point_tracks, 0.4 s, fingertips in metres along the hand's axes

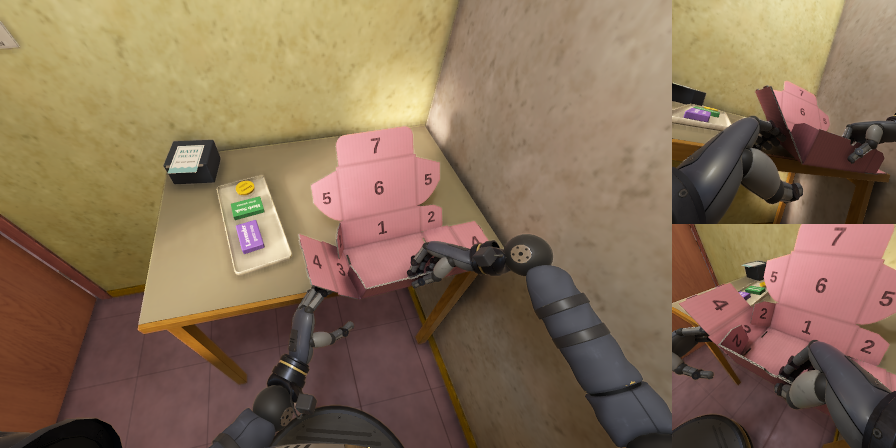R 172 123 665, -51 73 46, -46 -68 57, 0, tips 15 41 124, 20 54 125, 4 54 124, -13 53 122, -27 49 109. L 12 179 650, 78 -27 56, 35 94 -4, 68, tips 14 -5 124, 20 -89 125, 4 -88 125, -13 -89 121, -27 -89 109. Base. Head 3 52. Camera 1443, 0 -61 -79
0: (451.6, 240.8, 0.610)
1: (416.5, 282.9, 0.659)
2: (411.0, 275.6, 0.671)
3 thumb: (0.015, 0.041, 0.124)
4 index: (0.020, 0.054, 0.125)
5 middle: (0.004, 0.054, 0.124)
6 ring: (-0.013, 0.053, 0.122)
7 little: (-0.027, 0.049, 0.109)
10: (291.9, 333.3, 0.583)
11: (347.6, 326.4, 0.648)
12: (333.2, 287.3, 0.651)
13 thumb: (0.014, -0.005, 0.124)
14 index: (0.020, -0.089, 0.125)
15 middle: (0.004, -0.088, 0.125)
16 ring: (-0.013, -0.089, 0.121)
17 little: (-0.027, -0.089, 0.109)
base: (0.000, 0.000, 0.000)
head: (0.061, 0.916)

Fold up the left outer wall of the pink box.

0: (450.6, 241.5, 0.613)
1: (416.3, 283.9, 0.661)
2: (410.7, 276.7, 0.673)
3 thumb: (0.017, 0.072, 0.108)
4 index: (0.019, 0.035, 0.116)
5 middle: (0.005, 0.049, 0.122)
6 ring: (-0.013, 0.049, 0.120)
10: (285.3, 304.1, 0.594)
11: (344.6, 312.4, 0.638)
12: (333.0, 271.1, 0.665)
13 thumb: (0.015, -0.006, 0.124)
14 index: (0.021, -0.092, 0.125)
16 ring: (-0.013, -0.088, 0.121)
17 little: (-0.027, -0.090, 0.109)
